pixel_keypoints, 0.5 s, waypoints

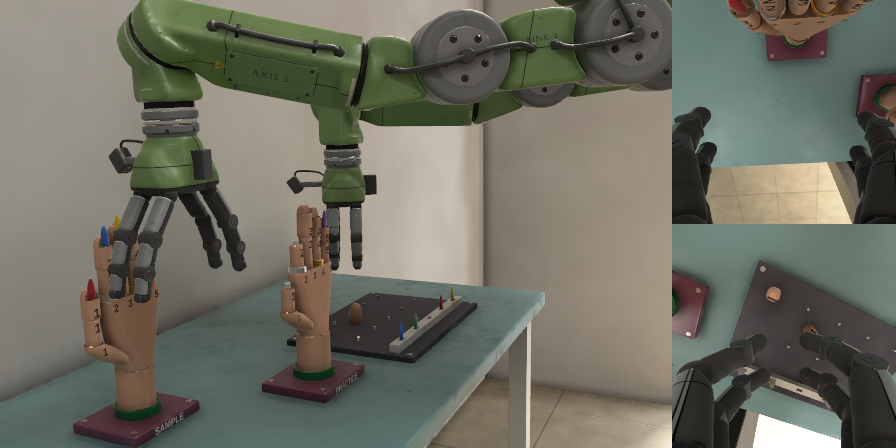R 16 55 1192, 4 99 16, 3 -16 99, 28, tips 19 -22 146, 18 22 147, -18 22 146, -18 -22 146. L -169 53 801, 4 99 16, 54 -16 83, 126, tips 18 74 147, 18 -74 147, -18 -74 147, -18 74 147. Base. Camera 1185, -3 -99 -16

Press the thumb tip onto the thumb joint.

R522486549532594554518586543t500500500i500500500m500501500r500500500 L339407500390551500295592500 B500500500
